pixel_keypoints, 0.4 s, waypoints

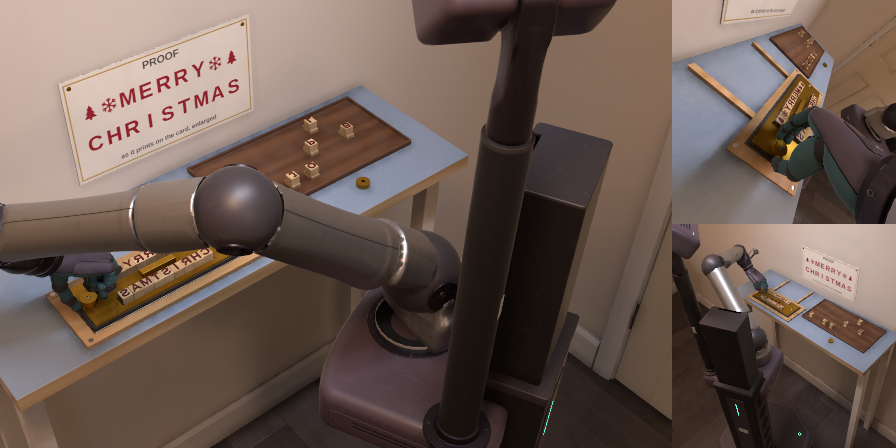R -371 107 1349, -2 75 66, 69 -47 55, 28, tips 14 25 124, 24 68 125, 7 68 125, -10 42 57, -22 41 52. Base. Camera 1013, 2 -75 -66

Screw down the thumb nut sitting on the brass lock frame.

R238515499240616499265591499t500500500i500500500m500500500r500498507l500499506 B500501500
